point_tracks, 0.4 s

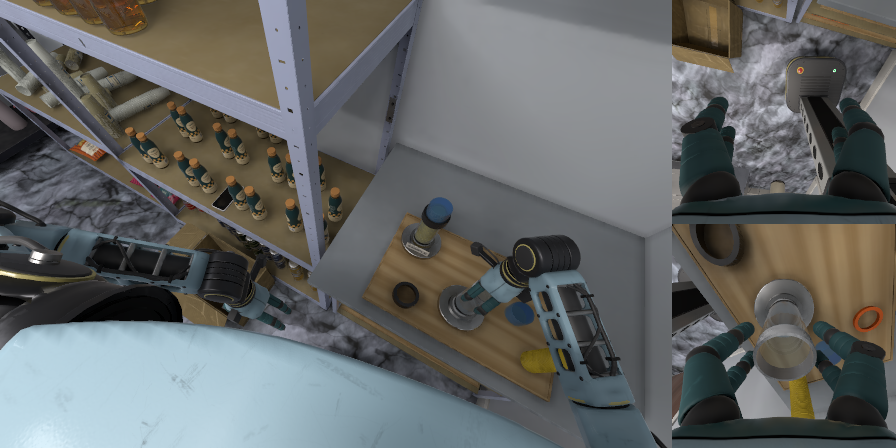R 344 163 635, 1 50 86, 80 -52 30, 60, tips 18 -38 131, 19 38 131, -19 39 131, -19 -38 131. L -181 198 631, 0 51 86, 95 27 -16, 112, tips 19 66 131, 19 -66 131, -19 -66 131, -19 66 131. Base. Camera 779, 0 -50 -86
0: (509.8, 275.4, 0.532)
1: (470.5, 303.1, 0.623)
2: (492.4, 282.6, 0.647)
3: (0.018, -0.038, 0.131)
4: (0.019, 0.038, 0.131)
5: (-0.019, 0.039, 0.131)
6: (-0.019, -0.038, 0.131)
10: (241.8, 293.9, 0.527)
11: (283.2, 317.4, 0.620)
12: (231.9, 299.5, 0.641)
13: (0.019, 0.066, 0.131)
14: (0.019, -0.066, 0.131)
15: (-0.019, -0.066, 0.131)
16: (-0.019, 0.066, 0.131)
base: (0.000, 0.000, 0.000)

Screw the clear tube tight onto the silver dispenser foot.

0: (510.7, 275.8, 0.531)
1: (490.1, 310.1, 0.615)
2: (474.0, 276.9, 0.655)
3: (0.018, -0.039, 0.131)
4: (0.019, 0.039, 0.131)
5: (-0.019, 0.038, 0.131)
10: (241.7, 293.8, 0.527)
11: (283.1, 317.4, 0.620)
12: (231.9, 299.5, 0.641)
